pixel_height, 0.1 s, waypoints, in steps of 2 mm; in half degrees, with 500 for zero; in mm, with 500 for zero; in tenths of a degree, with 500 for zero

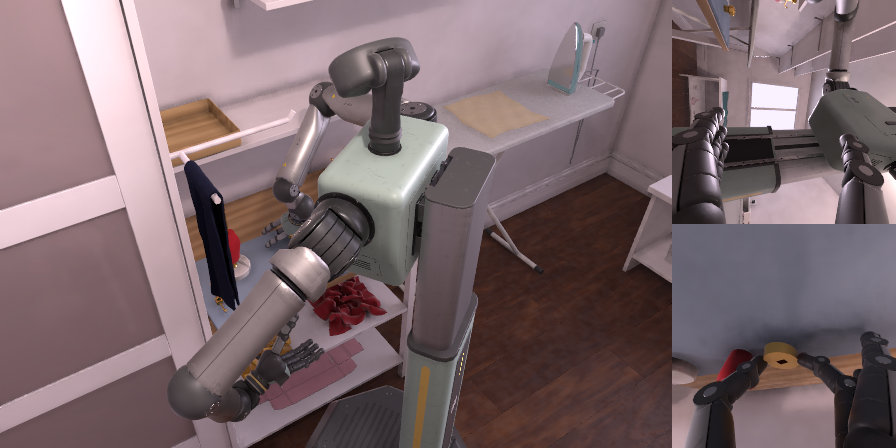R -164 1220 1446, -19 84 51, -94 0 -35, 33, tips 0 -28 145, 23 89 140, 0 22 146, -23 88 140. L -102 1139 953, 69 -30 66, -28 -95 -15, 126, tips 0 76 145, 23 -74 147, 0 -74 147, -23 -74 147. Base. Camera 2004, -1 63 77, 100 2 0

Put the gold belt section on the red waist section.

R292231391500500500485t500508498i500496503m500490497r500495503 L303333432500500500500t500500500 B500500500
